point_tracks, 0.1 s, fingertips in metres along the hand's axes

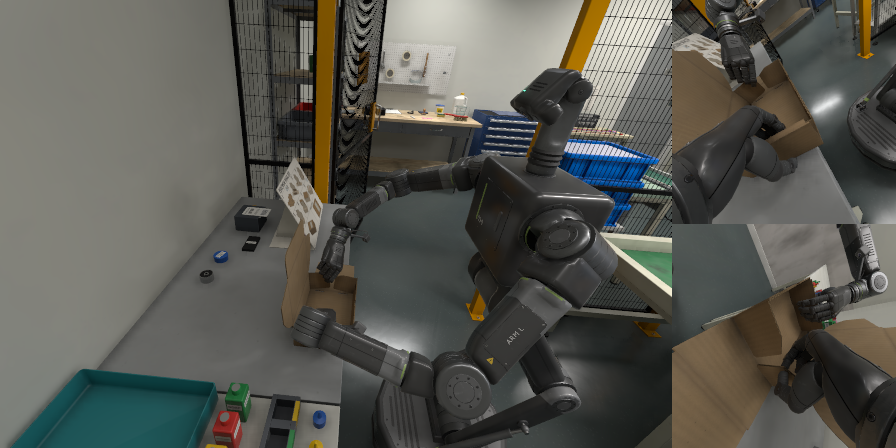R -41 189 1026, -51 77 38, 12 50 -86, 0, tips 18 36 106, 19 50 108, 7 45 63, -10 43 56, -22 42 51. L -18 318 826, 6 83 56, -8 56 -82, 33, tips 15 -23 125, 21 -71 125, 4 -71 125, -12 -72 122, -28 -74 109. Base. Camera 1523, 5 -87 -49
0: (341.2, 252.4, 0.981)
1: (322.7, 276.3, 1.035)
2: (323.2, 280.1, 1.017)
3 thumb: (0.018, 0.036, 0.106)
4 index: (0.019, 0.050, 0.108)
5 middle: (0.007, 0.045, 0.063)
6 ring: (-0.010, 0.043, 0.056)
7 little: (-0.022, 0.042, 0.051)
10: (325.0, 309.7, 0.759)
11: (327.5, 347.3, 0.804)
12: (329.4, 330.4, 0.848)
13 thumb: (0.015, -0.023, 0.125)
14 index: (0.021, -0.071, 0.125)
15 middle: (0.004, -0.071, 0.125)
16 ring: (-0.012, -0.072, 0.122)
17 little: (-0.028, -0.074, 0.109)
base: (0.000, 0.000, 0.000)

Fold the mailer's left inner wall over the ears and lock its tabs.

0: (341.2, 252.4, 0.981)
1: (322.7, 276.2, 1.035)
2: (323.2, 280.2, 1.018)
3 thumb: (0.021, 0.051, 0.099)
4 index: (0.022, 0.036, 0.097)
5 middle: (0.007, 0.044, 0.063)
7 little: (-0.021, 0.041, 0.051)
10: (327.3, 298.3, 0.751)
11: (325.4, 341.5, 0.783)
12: (328.0, 320.6, 0.842)
13 thumb: (0.015, -0.015, 0.124)
14 index: (0.021, -0.079, 0.125)
15 middle: (0.004, -0.079, 0.125)
16 ring: (-0.012, -0.080, 0.122)
17 little: (-0.028, -0.081, 0.109)
